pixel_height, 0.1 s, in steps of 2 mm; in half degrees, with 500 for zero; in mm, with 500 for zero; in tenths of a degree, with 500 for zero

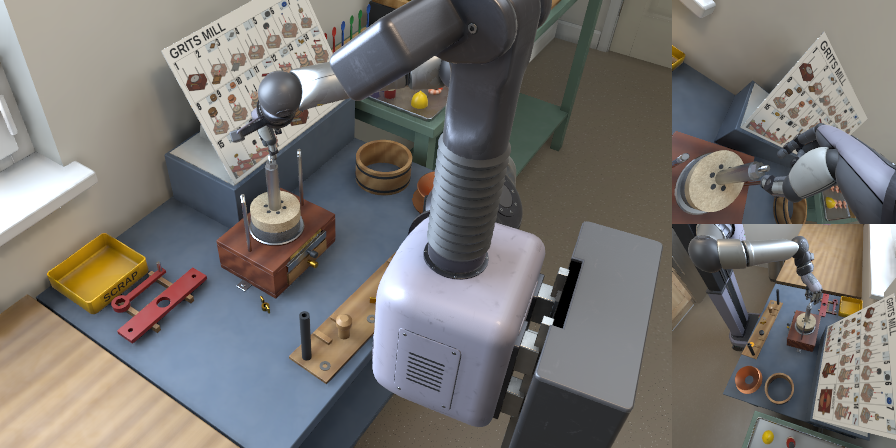R -127 752 1003, 8 100 6, -41 -2 91, 17, tips 13 19 105, 13 60 106, 5 36 62, -8 34 55. Base. Camera 1795, 0 69 73, 100 1 0

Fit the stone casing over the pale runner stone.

R268145523500500500499t500500500i500501500m500500500r500500499
